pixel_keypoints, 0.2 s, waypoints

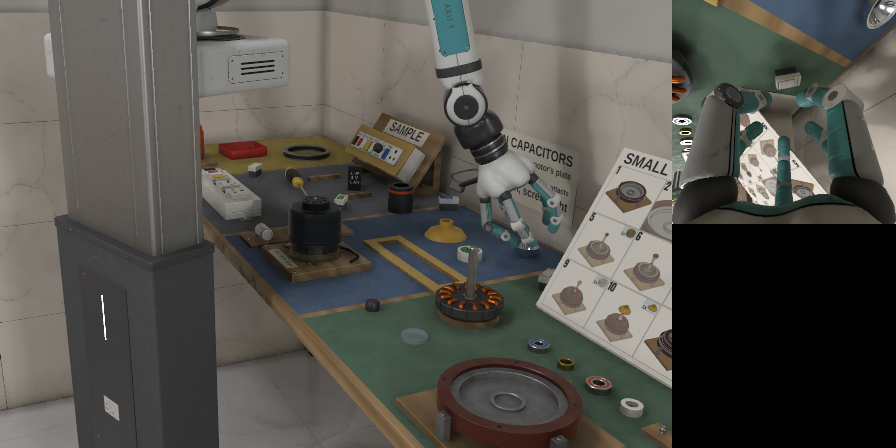R 340 10 1318, 50 83 22, 86 -47 -19, 57, tips 0 -36 146, 35 -11 146, 22 29 146, -21 30 146, -35 -11 147. Base. Camera 544, 2 -95 -32

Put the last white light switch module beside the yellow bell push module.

R664418500676520500713491500t500501500i499500500m499499500r501499500l502500500 B500500500
